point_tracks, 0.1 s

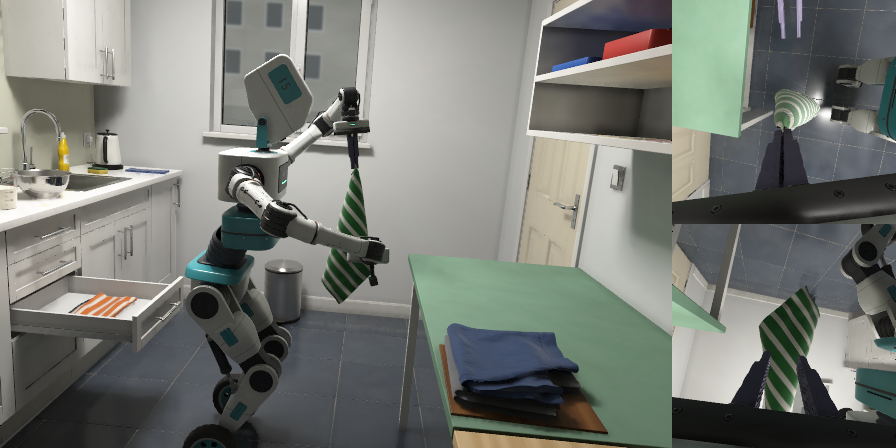R 88 118 1820, -8 14 99, -100 -5 -8, 40. L 70 -220 2020, 9 99 13, -98 11 -18, 2. Base. Camera 1353, 7 -98 -20
0: (365.9, 254.8, 1.702)
1: (369.6, 258.1, 1.823)
2: (352.1, 257.3, 1.818)
10: (350.9, 132.5, 2.004)
11: (350.8, 164.9, 2.018)
12: (356.5, 164.3, 2.022)
base: (0.000, 0.000, 0.000)

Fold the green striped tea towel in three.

0: (365.8, 254.2, 1.703)
1: (369.4, 257.8, 1.824)
2: (352.0, 256.3, 1.819)
10: (350.8, 132.4, 2.003)
11: (350.6, 164.9, 2.017)
12: (356.7, 164.3, 2.022)
